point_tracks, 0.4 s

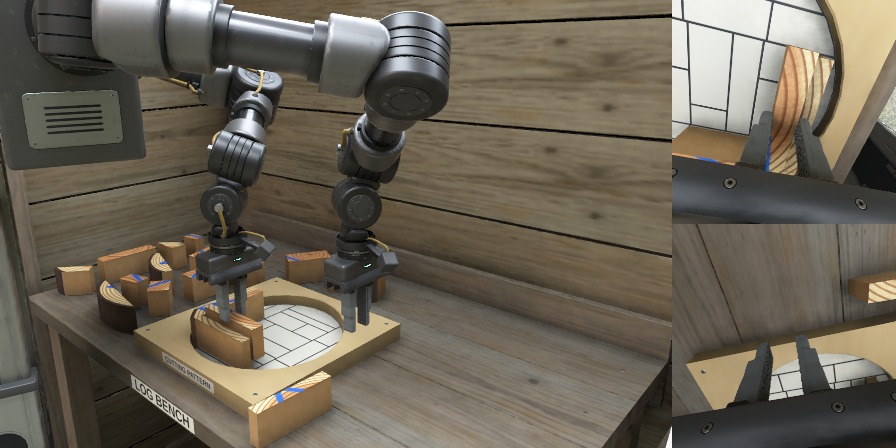R 35 165 998, 1 96 29, -69 22 -69, 25. L -189 160 1069, 1 96 29, -69 22 -69, 24. Base. Camera 556, -1 -96 -29
0: (355.3, 253.6, 0.963)
1: (364.2, 315.4, 1.013)
2: (346.7, 324.3, 0.982)
10: (227.3, 248.3, 1.034)
11: (221.8, 314.3, 1.053)
12: (241.5, 306.5, 1.084)
base: (0.000, 0.000, 0.000)

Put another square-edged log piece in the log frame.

0: (355.0, 253.7, 0.963)
1: (364.0, 315.4, 1.014)
2: (346.5, 324.3, 0.982)
10: (224.8, 255.4, 1.038)
11: (216.0, 322.4, 1.053)
12: (242.4, 311.7, 1.093)
